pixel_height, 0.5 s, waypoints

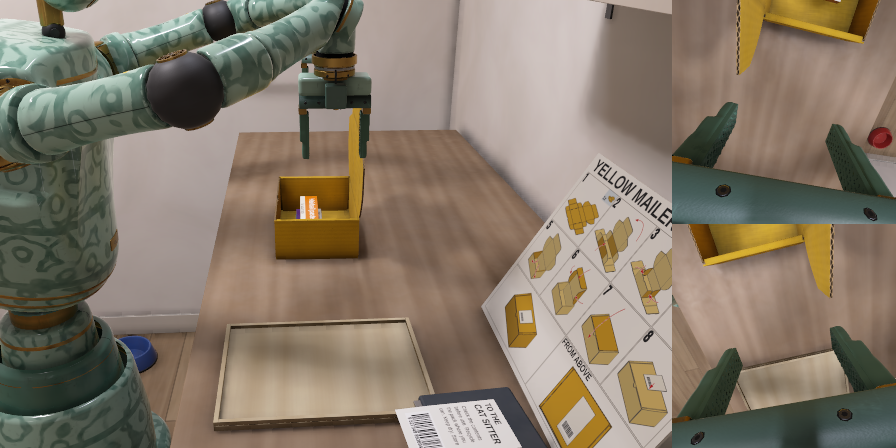R 0 302 994, 1 100 0, 100 -1 6, 81. L -17 303 1404, -1 100 -1, -100 -1 -4, 81. Base. Camera 542, 0 40 92, 100 -1 0

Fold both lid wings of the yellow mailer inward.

R363144232513501504492 L350102234487499502488 B500500500
